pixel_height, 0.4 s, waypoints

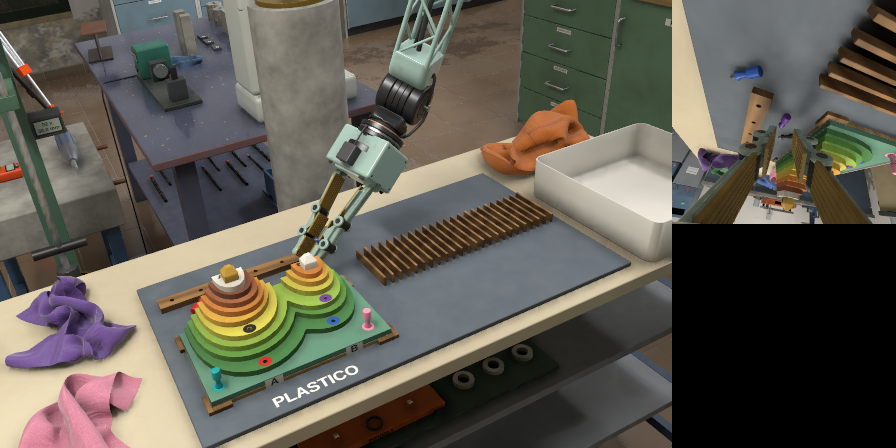R -107 689 1048, -58 67 -45, 65 5 -76, 28. Camera 751, -5 52 85, 100 9 0

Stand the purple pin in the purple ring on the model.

R314248061498525493501
